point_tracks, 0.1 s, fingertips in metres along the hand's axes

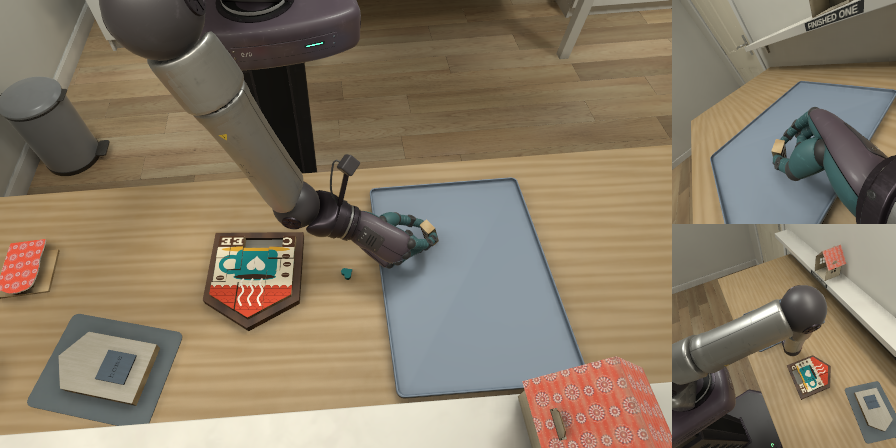R 156 11 808, 74 -12 66, 55 68 -49, 9, tips 15 31 124, 15 64 125, 7 45 63, -10 43 56, -22 42 50. Base. Camera 750, -4 -55 -83
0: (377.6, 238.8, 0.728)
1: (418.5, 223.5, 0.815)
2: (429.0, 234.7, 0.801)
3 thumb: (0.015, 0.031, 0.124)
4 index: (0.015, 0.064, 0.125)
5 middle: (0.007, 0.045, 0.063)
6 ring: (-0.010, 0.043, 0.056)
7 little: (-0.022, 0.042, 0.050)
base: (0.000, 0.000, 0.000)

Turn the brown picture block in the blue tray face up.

0: (375.4, 239.8, 0.726)
1: (416.5, 228.3, 0.814)
2: (423.7, 236.1, 0.804)
3 thumb: (0.015, 0.039, 0.121)
4 index: (0.016, 0.055, 0.123)
